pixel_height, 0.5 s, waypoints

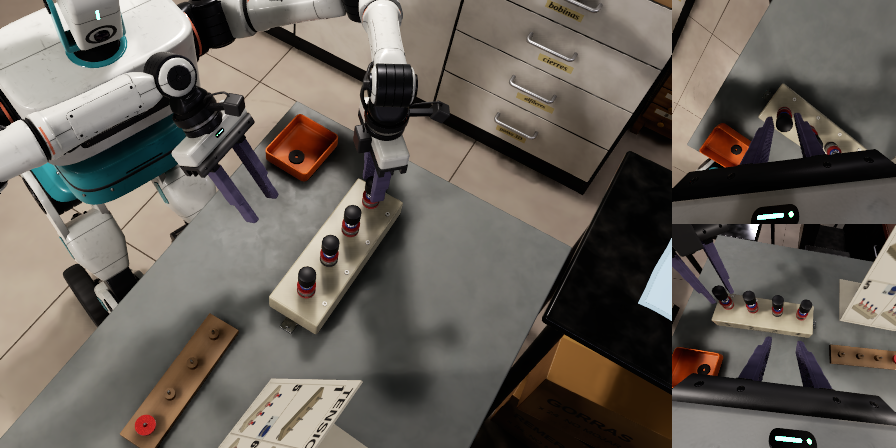R -65 979 616, 49 82 -30, -53 0 -85, 46. L 132 1027 694, 0 100 0, 24 0 -97, 39. Base. Camera 1135, 5 86 51, 100 -6 0

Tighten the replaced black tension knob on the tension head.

R258202157500499500500 L373183109500369501500 B499500500
